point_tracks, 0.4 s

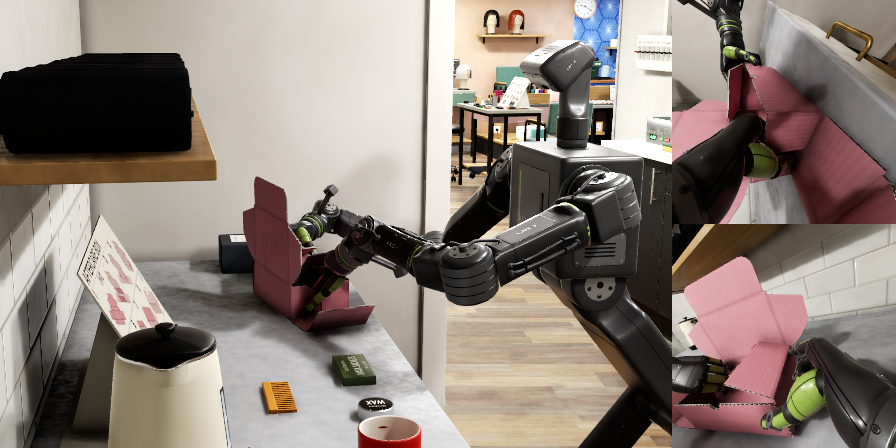R -101 80 2106, 11 66 -74, -94 -17 -29, 69, tips 15 -8 123, 14 108 122, 6 44 74, -10 40 66, -22 39 60. L -57 170 1920, -57 82 -1, 31 20 -93, 0, tips 15 -44 124, 18 -57 126, 4 -53 124, -13 -49 121, -27 -49 109. Base. Camera 576, 0 -98 -20
0: (286.7, 223.2, 2.196)
1: (309.1, 261.2, 2.119)
2: (271.6, 255.0, 2.094)
3: (0.015, -0.008, 0.123)
4: (0.014, 0.108, 0.122)
5: (0.006, 0.044, 0.074)
6: (-0.010, 0.040, 0.066)
7: (-0.022, 0.039, 0.060)
10: (340.1, 257.5, 1.921)
11: (308.7, 306.7, 1.911)
12: (306.0, 304.0, 1.929)
13: (0.015, -0.044, 0.124)
14: (0.018, -0.057, 0.126)
15: (0.004, -0.053, 0.124)
16: (-0.013, -0.049, 0.121)
17: (-0.027, -0.049, 0.109)
base: (0.000, 0.000, 0.000)

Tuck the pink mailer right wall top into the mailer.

0: (284.5, 222.9, 2.173)
1: (310.3, 262.3, 2.108)
2: (276.9, 259.2, 2.077)
3: (0.015, -0.012, 0.123)
4: (0.017, 0.104, 0.124)
5: (0.006, 0.044, 0.075)
7: (-0.021, 0.039, 0.060)
10: (340.6, 259.2, 1.922)
11: (309.7, 308.7, 1.911)
12: (307.0, 306.0, 1.930)
13: (0.021, -0.076, 0.105)
14: (0.019, -0.033, 0.116)
15: (0.004, -0.045, 0.120)
16: (-0.012, -0.045, 0.119)
17: (-0.027, -0.050, 0.109)
